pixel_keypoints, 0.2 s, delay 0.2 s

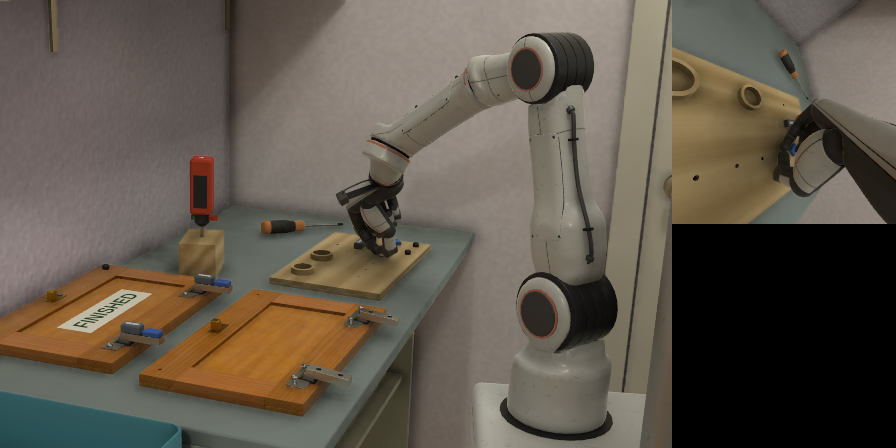R 93 62 1952, 28 87 40, -44 -25 86, 0, tips 24 54 154, 27 77 157, 9 62 98, -14 58 87, -30 57 79. Camera 1391, 3 -96 -26

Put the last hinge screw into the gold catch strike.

R529460499t501503499i500497499m500500499r499500499l500500499
